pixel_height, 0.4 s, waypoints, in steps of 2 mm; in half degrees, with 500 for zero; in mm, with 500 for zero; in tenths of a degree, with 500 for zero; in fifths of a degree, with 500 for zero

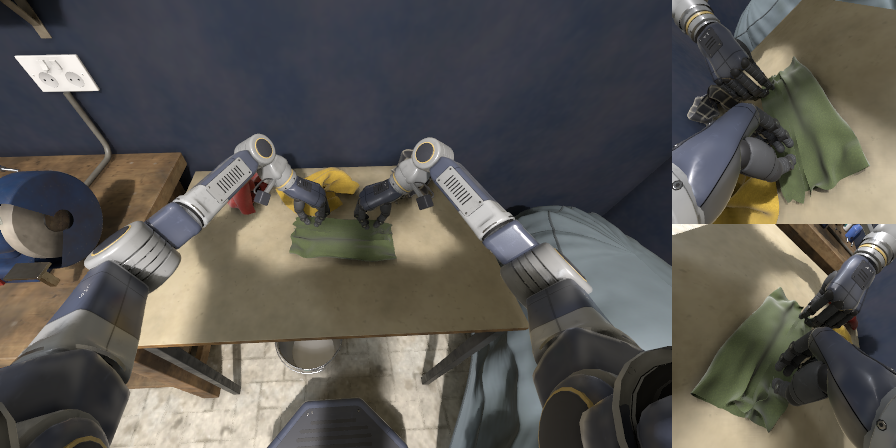R 96 556 464, 1 100 -1, -100 1 1, 9, tips 15 34 124, 21 59 125, 4 59 125, -13 58 122, -28 61 109. L -65 557 476, 0 100 0, -100 0 2, 9, tips 15 -34 124, 21 -58 126, 4 -59 125, -13 -58 122, -27 -60 109. Base. Head -3 50. Camera 1403, 0 77 64, 100 0 0

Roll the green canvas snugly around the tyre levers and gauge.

R365227422500496500494t500506498i500496499m500498499r500500500l500500500 L316225422501496500496t500498500i500501500m500502500r500500500l500500500 B500500500
